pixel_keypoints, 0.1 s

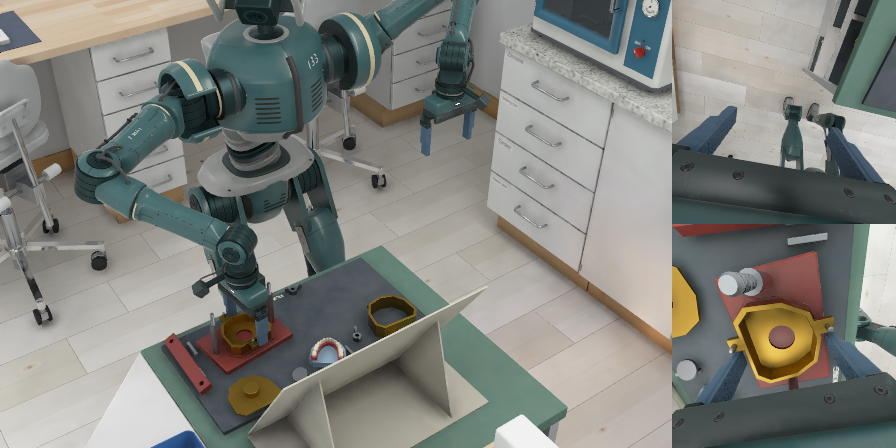R -180 203 1789, 2 79 61, -65 -46 61, 96. L 248 -185 1993, 1 80 60, -82 35 -45, 110. Base. Camera 1297, -1 -80 -61

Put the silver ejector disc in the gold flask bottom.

R402575486429661490395616490 L612305500 B500500500
